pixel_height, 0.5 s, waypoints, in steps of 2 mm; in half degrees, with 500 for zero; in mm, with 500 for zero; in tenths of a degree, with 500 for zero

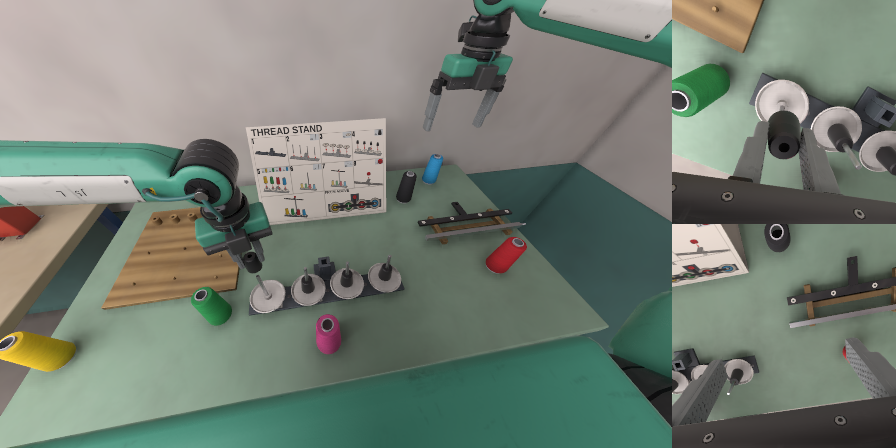R 261 217 501, 0 100 0, 99 0 16, 110. L -175 389 257, -1 100 0, 91 1 42, 28. Base. Camera 1319, 0 74 67, 100 0 0

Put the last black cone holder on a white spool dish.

R453121551500500500500 L252266460501500498472 B500500500
